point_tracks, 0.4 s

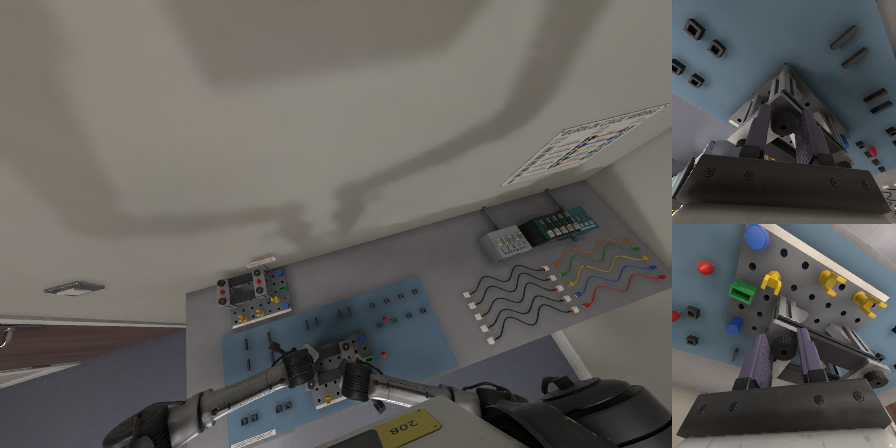R 55 478 734, 1 43 90, -60 72 -34, 31. L -99 453 745, 0 44 90, 60 -72 35, 31. Base. Camera 1011, 0 -43 -90
0: (354.4, 375.7, 0.626)
1: (356.2, 361.7, 0.743)
2: (347.3, 376.3, 0.725)
10: (300.2, 363.9, 0.637)
11: (310.2, 352.2, 0.754)
12: (300.2, 366.6, 0.736)
base: (0.000, 0.000, 0.000)

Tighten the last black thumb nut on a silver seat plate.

0: (354.4, 375.6, 0.626)
1: (349.7, 360.0, 0.745)
2: (353.7, 377.8, 0.724)
10: (299.8, 364.4, 0.637)
11: (303.8, 350.8, 0.756)
12: (306.5, 368.3, 0.735)
